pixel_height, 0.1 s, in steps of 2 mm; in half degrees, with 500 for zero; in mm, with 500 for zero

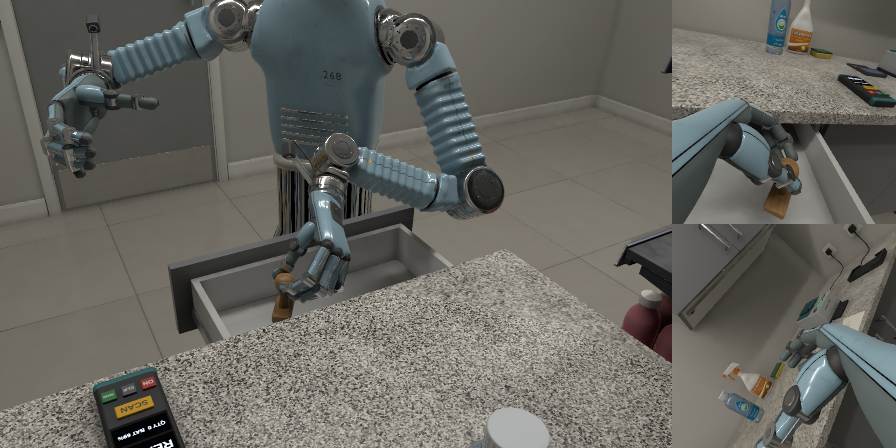R -282 284 740, 93 1 -36, -36 9 -93, 108, tips 16 23 126, 25 155 127, 7 155 127, -11 156 122, -28 156 103. L -64 547 755, -71 66 -25, -43 -12 90, 22, tips 16 -65 129, 25 -101 128, 7 -104 128, -11 -94 122, -27 -97 106. Camera 1433, 1 50 86, 100 -2 0

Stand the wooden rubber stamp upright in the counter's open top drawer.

R116121575 L285296427500504500485t500494499i500502500m500505499r500500500l500500500
